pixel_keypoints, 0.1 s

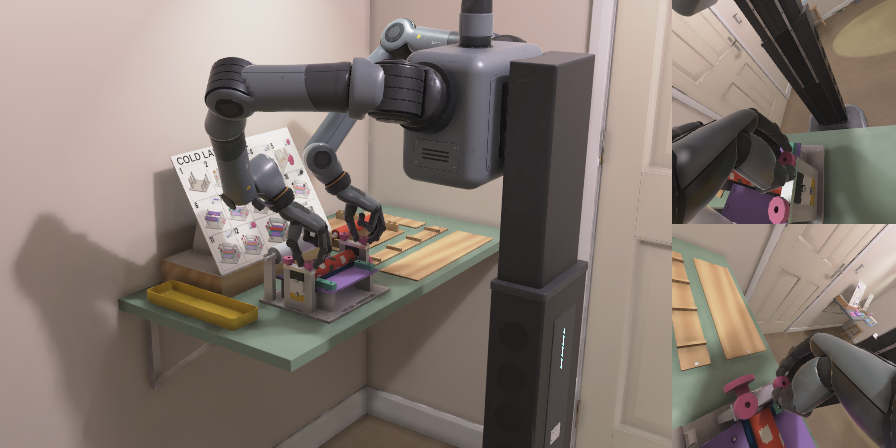R 66 30 2102, -1 95 31, 100 2 -3, 15, tips 17 31 123, 25 62 123, 6 63 124, -14 43 56. L -60 82 1940, 0 95 31, -100 -1 3, 15, tips 16 -30 123, 25 -63 125, 6 -61 124, -14 -42 57. Base. Camera 799, 0 -95 -31

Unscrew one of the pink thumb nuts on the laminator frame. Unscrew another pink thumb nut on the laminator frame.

R527446499523519496531517501t502531487i499486495m500486494r500500500 L472476499468556497477553502t503480494i499511497m500509497r500500500 B500500500
